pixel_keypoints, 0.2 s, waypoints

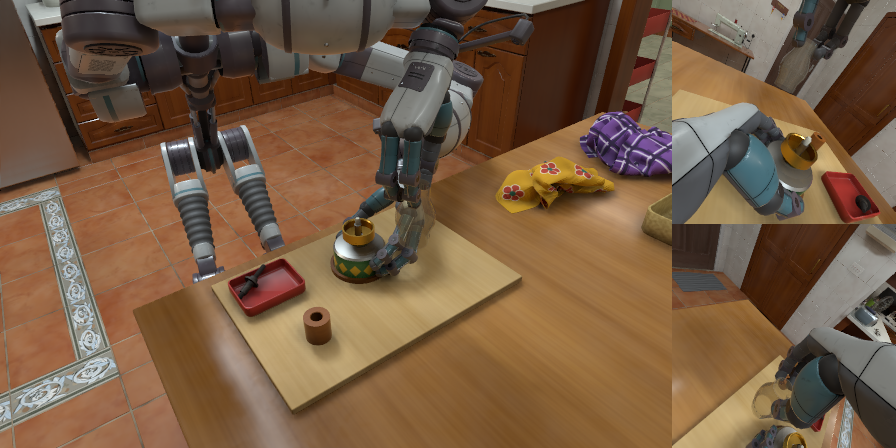R 108 -53 668, 5 83 56, -61 47 -64, 26, tips 21 32 153, 34 81 155, 9 77 154. L 47 41 852, -70 70 -10, -55 -44 71, 84, tips 22 -7 153, 30 -111 155, 6 -111 154. Base. Camera 1388, -7 -82 -57

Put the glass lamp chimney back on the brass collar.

R561300529561416523557432530t501510498i499495499m500497499 L571461500511516494541552507t500482500i499511500m500507500 B500500500
